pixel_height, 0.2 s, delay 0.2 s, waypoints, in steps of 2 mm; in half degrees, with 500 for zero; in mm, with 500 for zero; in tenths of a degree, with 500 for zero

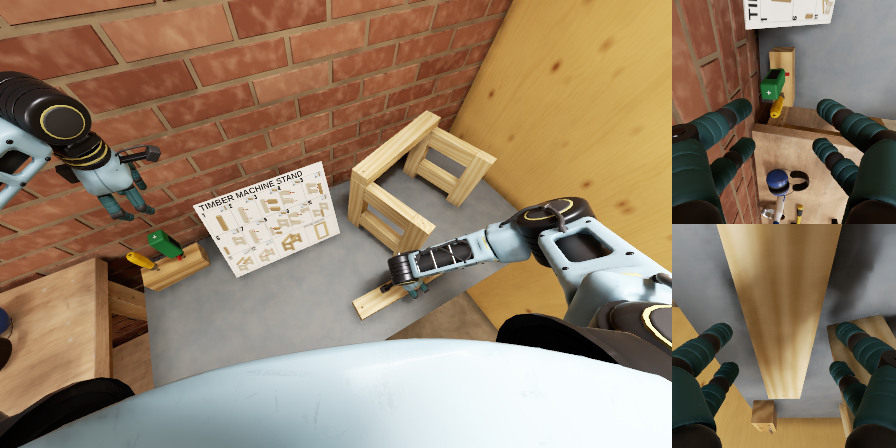R 252 767 244, 37 91 19, -46 0 89, 80, tips 19 -48 131, 19 48 131, -19 48 131, -19 -48 131. L -423 395 295, -22 97 8, 48 18 -86, 50, tips 19 33 131, 19 -33 131, -19 -33 131, -19 33 131. Base. Camera 1594, 0 86 51, 100 0 0

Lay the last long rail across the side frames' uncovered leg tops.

R407281394500500500477t500511500i500488500m500487500r500512500 L134199600500499500501t500501500i500500500m500500500r500500500 B500501500
